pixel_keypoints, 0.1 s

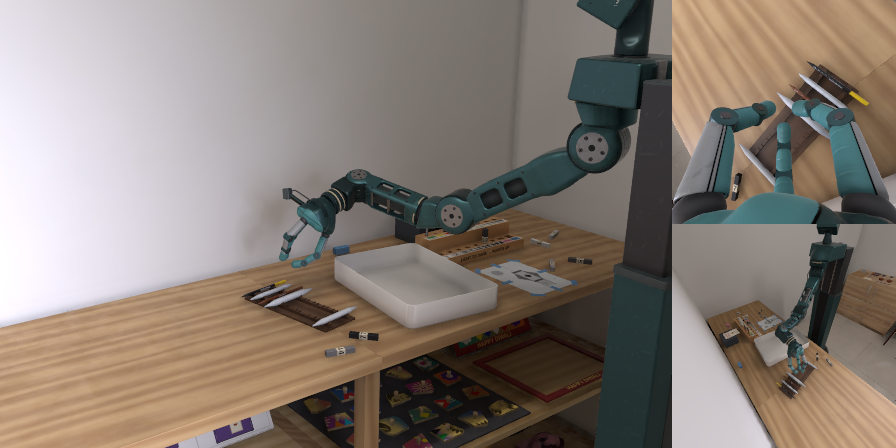R -110 78 1815, -58 81 7, 44 24 86, 24, tips 0 -20 153, 17 10 153, -18 10 152. Base. Camera 747, 0 -95 -30

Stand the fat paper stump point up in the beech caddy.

R482502504449562506456565503i499500500m501500500
